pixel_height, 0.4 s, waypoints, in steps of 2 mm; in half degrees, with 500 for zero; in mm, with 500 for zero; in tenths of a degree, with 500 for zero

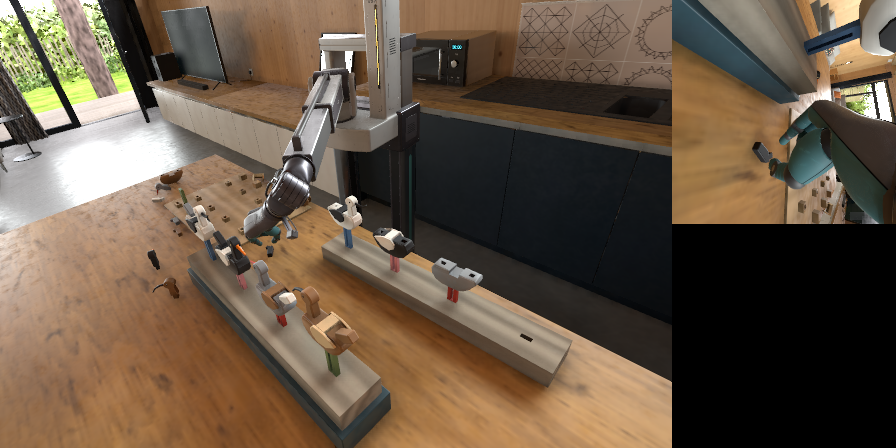R -259 571 823, -1 87 49, -99 4 -10, 10, tips 15 27 122, 16 67 122, 6 37 87, -9 32 78, -19 32 70. Base. Camera 1541, -6 54 84, 99 11 0

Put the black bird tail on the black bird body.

R266244479500499500499t500501500i500501500m500500500r500500499l501500500 B500501500
